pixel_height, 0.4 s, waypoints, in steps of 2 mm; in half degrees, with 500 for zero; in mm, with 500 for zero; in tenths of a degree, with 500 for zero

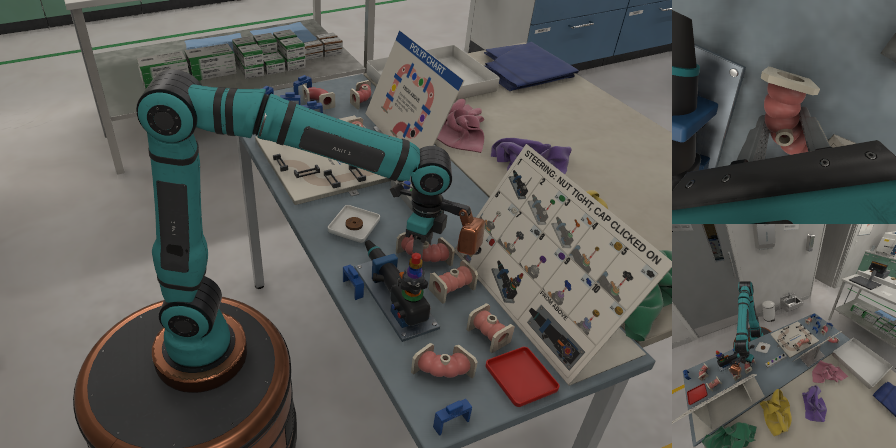R 196 967 1089, 0 100 0, 49 0 87, 40. Base. Camera 1848, 0 63 78, 100 0 0

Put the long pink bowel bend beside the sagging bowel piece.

R420236456500493500490 B500500500
